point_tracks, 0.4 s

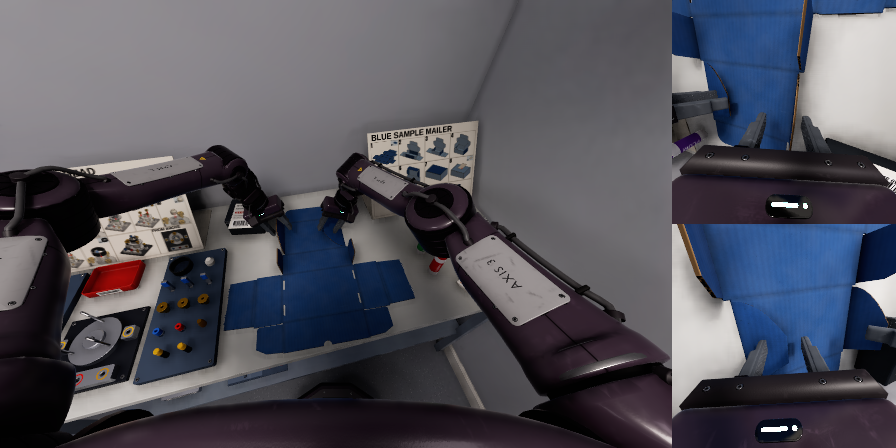R -28 14 780, -41 65 64, -90 -16 -41, 48. L -182 16 738, 33 58 74, -93 34 15, 50. Base. Head 0 49. Camera 627, 0 -66 -75
0: (341.8, 202.8, 0.703)
1: (335.8, 228.6, 0.794)
2: (317.9, 225.6, 0.766)
10: (258.4, 204.6, 0.649)
11: (270.4, 231.5, 0.743)
12: (289.4, 224.2, 0.733)
base: (0.000, 0.000, 0.000)
head: (0.001, 0.852)

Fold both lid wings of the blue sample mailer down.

0: (342.4, 205.2, 0.711)
1: (336.3, 230.5, 0.802)
2: (318.2, 227.5, 0.773)
10: (265.5, 204.1, 0.654)
11: (279.6, 230.2, 0.749)
12: (297.7, 222.0, 0.734)
head: (-0.001, 0.850)
